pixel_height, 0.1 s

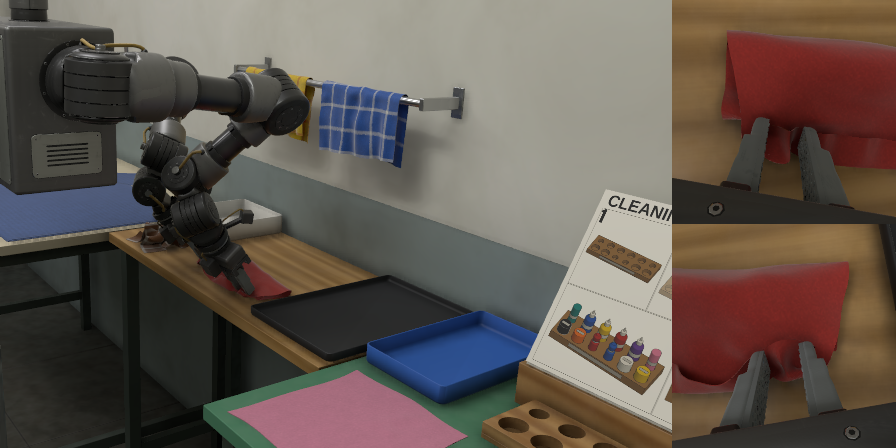R -163 576 1531, 41 82 41, 71 0 -71, 26. L -271 575 1700, 54 82 20, 35 0 -94, 26. Base. Camera 598, 1 27 96, 100 -5 0

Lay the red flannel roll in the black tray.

R241282026500500500503 L202254026500500500503 B500500500
